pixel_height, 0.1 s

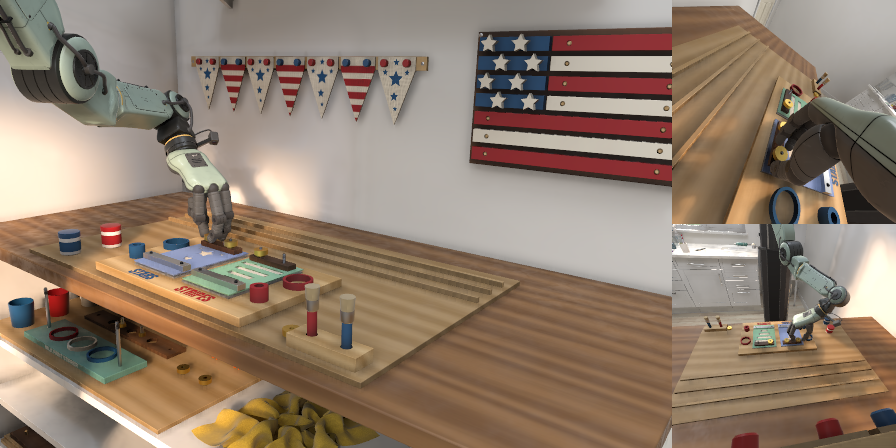R -245 314 1170, 1 100 -2, 65 -3 -76, 29, tips 19 32 149, 31 80 150, 8 80 150, -13 48 79. Base. Camera 380, 0 24 97, 100 -2 0

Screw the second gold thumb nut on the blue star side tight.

R209230066500468500499t500500500i500500500m500500500r500500501 B500500500
